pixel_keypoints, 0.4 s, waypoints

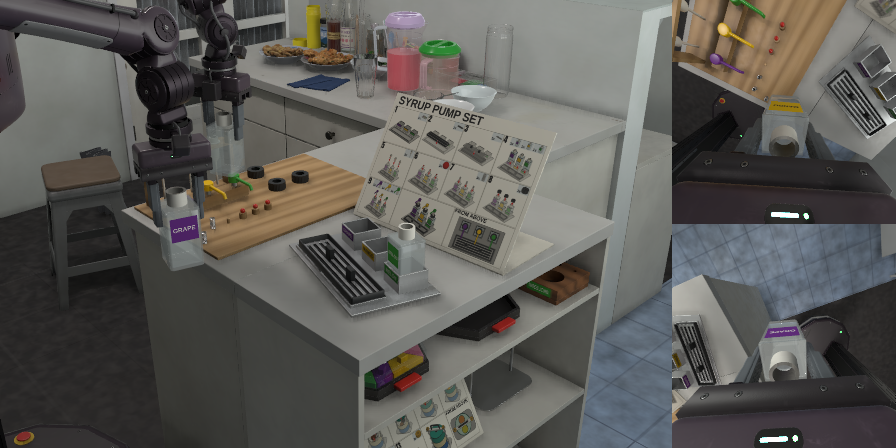R -249 -15 1250, 1 90 43, -89 20 -40, 55. L -226 -188 1609, 1 90 43, 90 18 -39, 55. Base. Camera 783, -1 -90 -43

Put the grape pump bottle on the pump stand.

R336378500364479498323491501 L385276500403365501376359499 B543464500
